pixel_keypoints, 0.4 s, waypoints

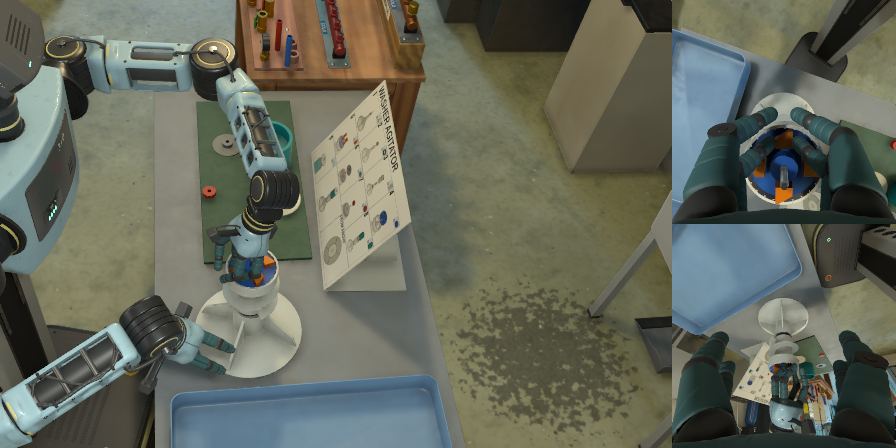R -243 197 1304, 5 25 97, -92 -36 14, 112, tips 19 -66 131, 19 66 131, -19 66 131, -19 -66 131. L -199 87 1493, -42 66 62, -44 -75 49, 12, tips 18 14 131, 19 -14 131, -19 -16 131, -19 16 131. Base. Camera 1516, 12 -60 -79

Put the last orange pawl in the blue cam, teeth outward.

R334663500388698500317653500m500500500 L417506500391555502399580499t500506500i500494500m500507496r500493496 B500500500
